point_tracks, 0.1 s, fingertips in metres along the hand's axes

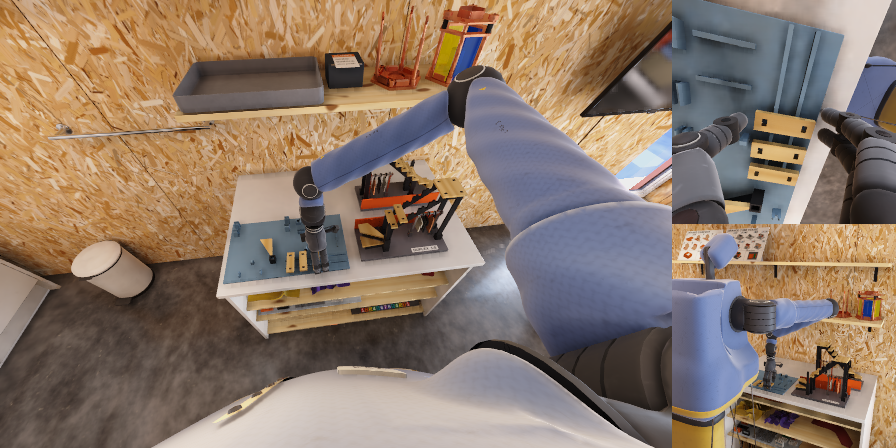R -71 123 916, 0 62 78, 26 75 -60, 97, tips 0 -61 177, 15 58 178, -15 59 178. Head -9 52. Camera 837, 0 -62 -79
0: (314.6, 237.0, 0.822)
1: (313.4, 242.7, 0.951)
2: (320.0, 268.0, 0.881)
3 thumb: (0.000, -0.061, 0.177)
4 index: (0.015, 0.058, 0.178)
5 middle: (-0.015, 0.059, 0.178)
head: (-0.149, 0.900)

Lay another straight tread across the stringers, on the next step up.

0: (314.8, 238.2, 0.828)
1: (313.6, 243.8, 0.957)
2: (320.1, 269.0, 0.887)
3 thumb: (0.000, -0.060, 0.176)
4 index: (0.015, 0.059, 0.178)
head: (-0.148, 0.900)
